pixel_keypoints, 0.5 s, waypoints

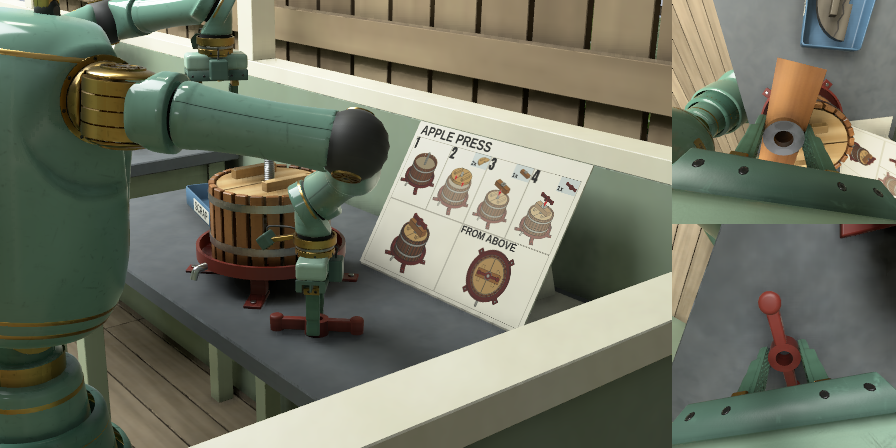R -34 160 1542, 0 95 31, 11 -31 94, 40. L -222 -198 1764, -1 95 31, 96 -7 26, 48. Base. Camera 1404, 0 -95 -32

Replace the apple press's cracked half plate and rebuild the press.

R478541500477653503481635497 L428229459442327464415332456 B500500500
